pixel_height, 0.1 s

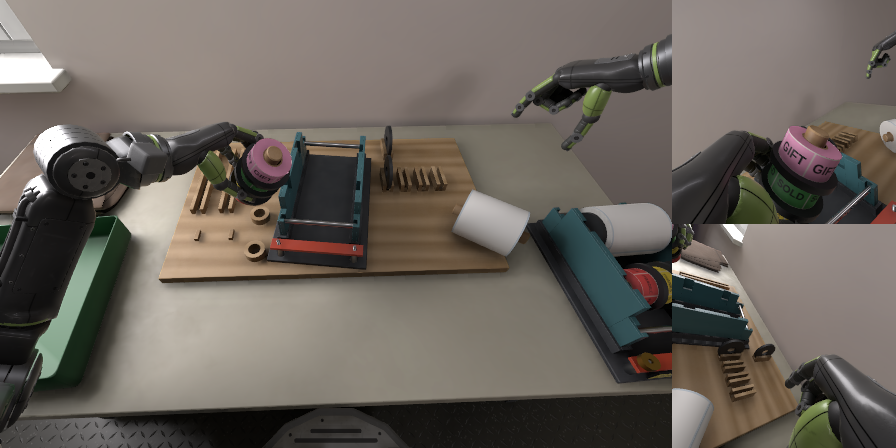R 353 326 470, -18 98 6, -69 -17 71, 56, tips 15 -2 124, 15 95 125, 6 44 74, -10 40 66, -22 39 60. L -125 351 374, 55 83 11, -35 34 -87, 54, tips 16 -13 125, 21 -85 126, 4 -78 125, -13 -80 121, -28 -54 108. Base. Head 0 52. Camera 546, 0 78 62, 100 0 0

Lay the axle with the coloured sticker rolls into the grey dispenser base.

R542125220500500500499t500499500i500500500m500500499r500500500l500500499 L263171197504510515485t500473495i500511500m500509498r500502499l503501499 B500500500
